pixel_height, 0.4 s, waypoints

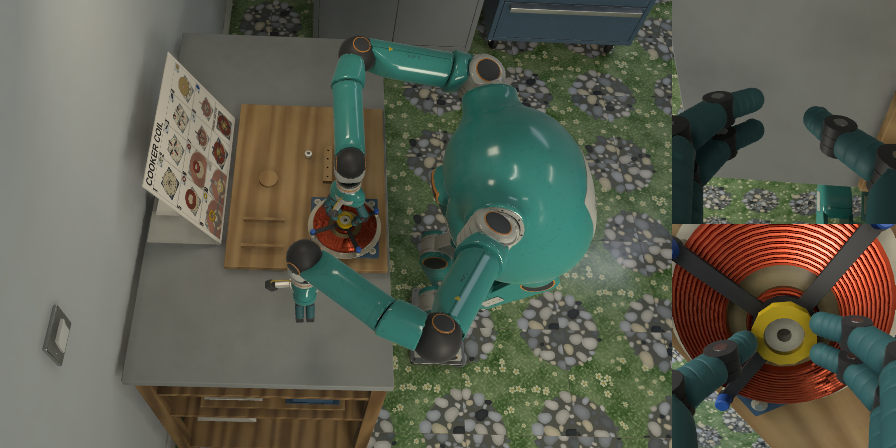R 89 1482 902, 1 100 -1, -89 1 46, 34, tips 0 -26 145, 12 25 146, -12 25 146. L -10 1407 619, 1 100 0, -4 0 100, 26, tips 0 22 145, 12 -21 146, -12 -21 146. Base. Camera 1552, 4 86 51, 100 -4 0

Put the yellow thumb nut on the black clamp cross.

R344216069501601499484t500505499i500496500m500495499 L304304145500500500499t500500500i500500500m500500500 B500500500
